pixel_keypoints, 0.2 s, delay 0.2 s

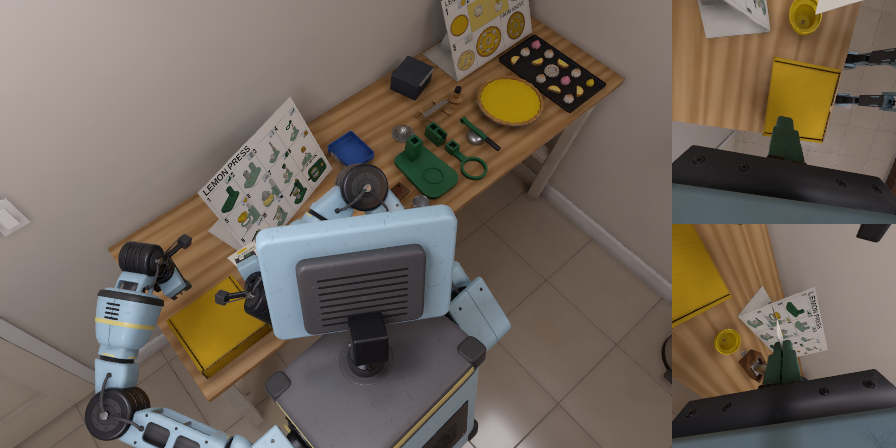R -207 85 1236, -32 -38 87, -35 -80 -48, 0. L -375 152 1285, 18 38 91, 59 70 -41, 0. Base. Camera 1451, -1 -49 -87

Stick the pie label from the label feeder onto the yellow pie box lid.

R422587500414554499412548502 L326568500352594500348585500 B482556516
